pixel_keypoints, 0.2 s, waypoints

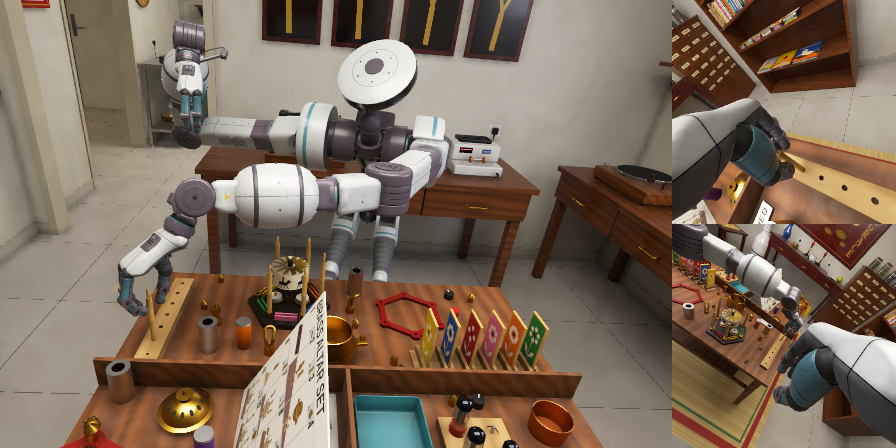R -407 -289 1232, -8 89 44, 13 45 -88, 24, tips 21 35 153, 30 80 155, 6 81 154. L -406 166 927, -8 89 44, 67 -28 68, 24, tips 21 -36 154, 30 -80 154, 6 -81 155. Base. Camera 1475, 8 -89 -44

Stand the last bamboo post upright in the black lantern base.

R357285500t501499500i500500500m500500500 L309549507326612508303626504t500500500i500499501m500500499
